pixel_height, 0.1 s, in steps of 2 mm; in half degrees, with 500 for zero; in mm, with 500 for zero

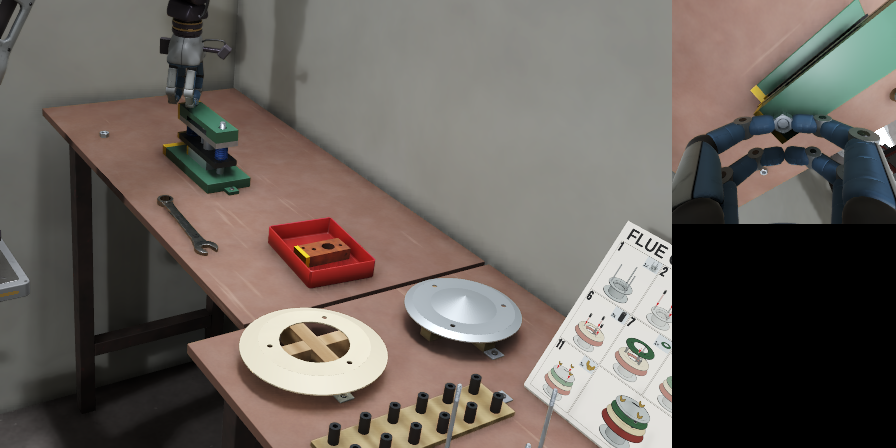R -245 670 1805, 0 100 1, -6 1 -100, 14, tips 18 -15 130, 18 14 131, -18 8 128, -18 -7 128. Camera 1650, 5 45 89, 99 -10 0

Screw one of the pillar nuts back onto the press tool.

R185102489500536500486t500501499i500497499m500500500r500500500
